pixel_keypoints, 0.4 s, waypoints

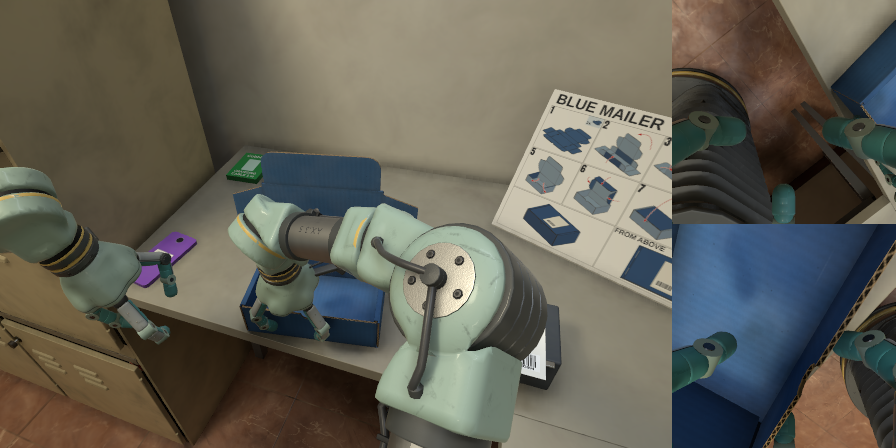R -62 155 702, 10 62 78, -24 78 -58, 77, tips 0 -46 146, 41 23 147, -40 23 147. L -263 133 607, 31 62 72, 37 -78 51, 60, tips 0 38 140, 33 -19 140, -33 -19 140. Base. Camera 615, -5 -77 -64

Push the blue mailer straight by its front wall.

R447559513472582507452652516t500500501i500500500m500500500 L261568500337597502303674498t500500500i500500500m500500500 B500500500
